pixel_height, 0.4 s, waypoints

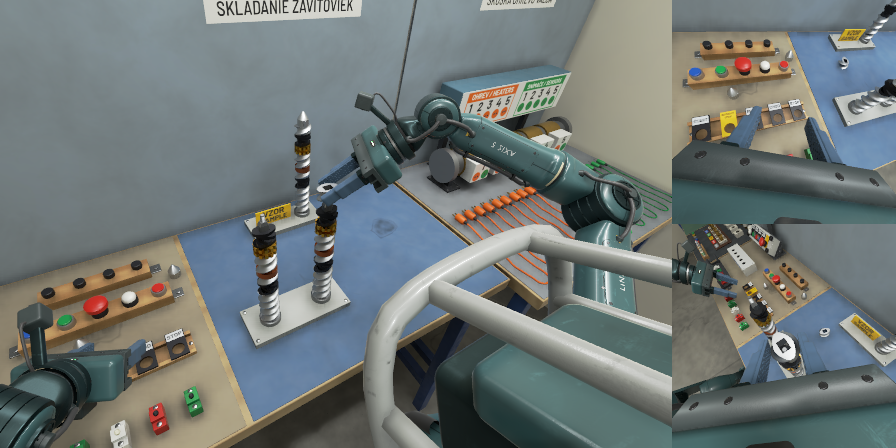R 11 352 506, -76 64 -10, -13 0 99, 38. L -294 507 284, -9 66 75, 99 -1 12, 62. Base. Camera 651, 5 64 76, 100 -7 0

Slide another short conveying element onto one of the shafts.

R327200276500500500490 L112349144 B500500500
